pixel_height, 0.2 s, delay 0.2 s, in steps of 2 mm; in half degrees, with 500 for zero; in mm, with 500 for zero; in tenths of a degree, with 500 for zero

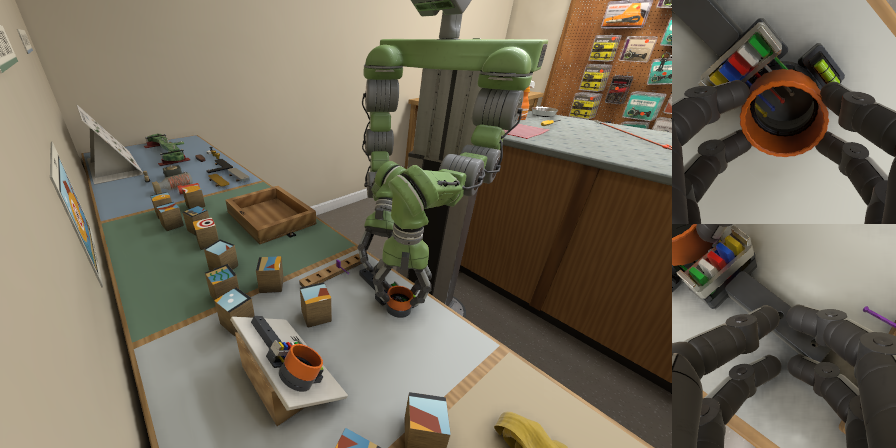R 97 521 679, -23 71 -67, -95 0 32, 4, tips 18 -10 146, 18 10 147, -18 10 146, -18 -10 147. L 143 503 561, 0 100 0, 98 0 -22, 43, tips 19 30 146, 18 -29 146, -18 -29 146, -18 30 147. Base. Camera 1430, 0 50 87, 100 0 0

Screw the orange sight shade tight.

R373266454500500500501t500500500i500500500m500500500r500500500 L400292463500604500485t500497499i500506499m500507499r500492499 B500500500
